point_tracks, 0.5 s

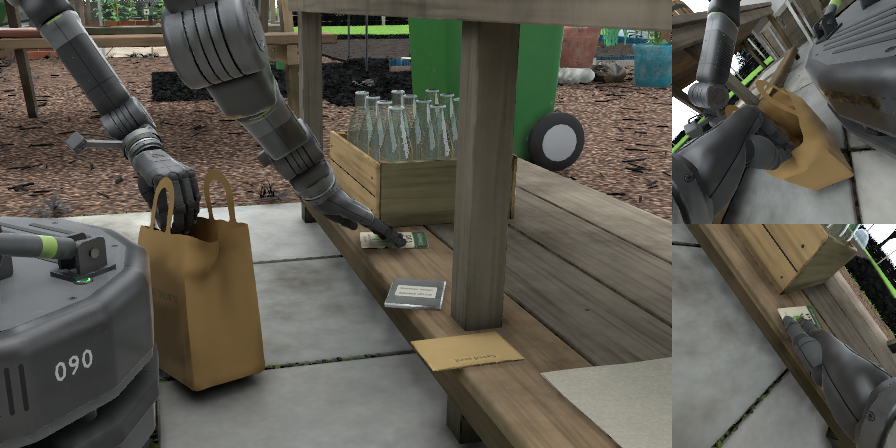R 8 62 1219, -3 97 26, 80 -14 59, 36, tips 56 104 74, 26 147 92, 4 161 91, -18 149 93, -40 123 85. L -263 10 1189, 21 98 0, -57 12 81, 0, tips 13 -40 124, 21 -46 124, 5 -47 125, -12 -47 122, -27 -49 109. Camera 550, -1 -96 -28
0: (341.8, 189.1, 1.188)
1: (325.9, 264.5, 1.203)
2: (353.2, 258.8, 1.236)
3: (0.056, 0.104, 0.074)
4: (0.026, 0.147, 0.092)
5: (0.004, 0.161, 0.091)
6: (-0.018, 0.149, 0.093)
7: (-0.040, 0.123, 0.085)
10: (151.7, 154.9, 1.188)
11: (165.4, 230.0, 1.197)
12: (170.4, 228.6, 1.180)
13: (0.013, -0.040, 0.124)
14: (0.021, -0.046, 0.124)
15: (0.005, -0.047, 0.125)
16: (-0.012, -0.047, 0.122)
17: (-0.027, -0.049, 0.109)

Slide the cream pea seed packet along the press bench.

0: (321.6, 196.5, 1.173)
1: (304.0, 272.4, 1.184)
2: (330.0, 268.3, 1.215)
4: (0.027, 0.143, 0.097)
5: (0.005, 0.158, 0.096)
6: (-0.018, 0.145, 0.097)
10: (151.9, 154.9, 1.188)
11: (165.6, 230.1, 1.197)
12: (170.5, 228.6, 1.181)
13: (0.017, -0.055, 0.119)
14: (0.020, -0.040, 0.121)
15: (0.005, -0.044, 0.123)
